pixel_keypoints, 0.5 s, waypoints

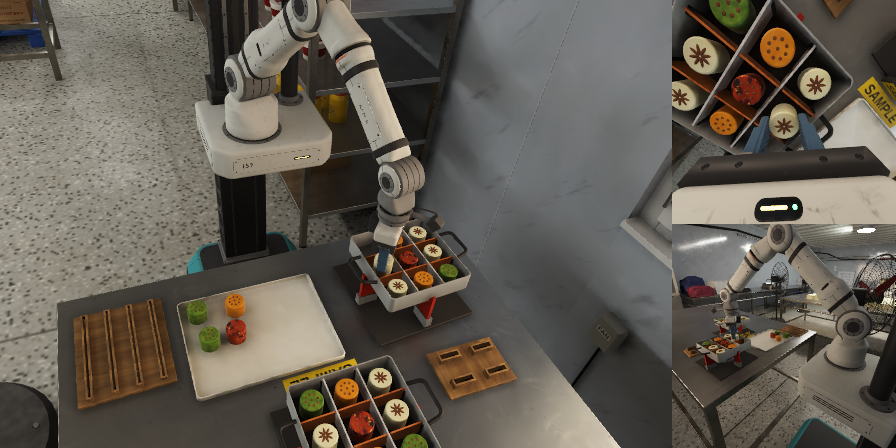R 107 76 1124, -8 74 66, -34 61 -72, 39. Base. Camera 933, 8 -74 -67

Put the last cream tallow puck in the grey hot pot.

R555499513551543516542576507 B500500500
